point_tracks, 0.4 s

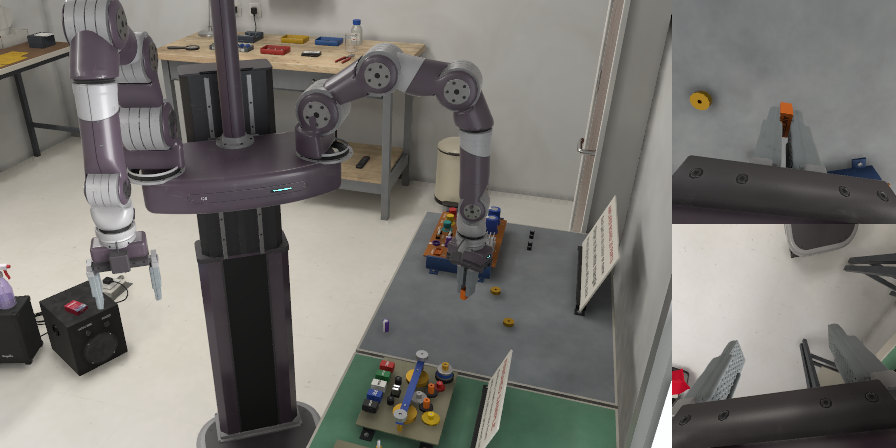R -390 135 1222, 1 88 48, 97 -14 22, 94. L 311 154 1547, 2 88 48, -74 -31 60, 12. Base. Camera 938, -1 -88 -47
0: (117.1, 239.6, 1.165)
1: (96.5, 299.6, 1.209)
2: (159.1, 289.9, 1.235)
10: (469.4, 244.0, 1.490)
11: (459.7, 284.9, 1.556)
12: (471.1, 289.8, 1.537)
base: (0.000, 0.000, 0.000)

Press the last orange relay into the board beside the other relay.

0: (116.8, 239.4, 1.165)
1: (96.3, 299.4, 1.209)
2: (158.9, 289.7, 1.235)
10: (462.0, 214.6, 1.520)
11: (454.4, 257.2, 1.582)
12: (461.9, 259.6, 1.571)
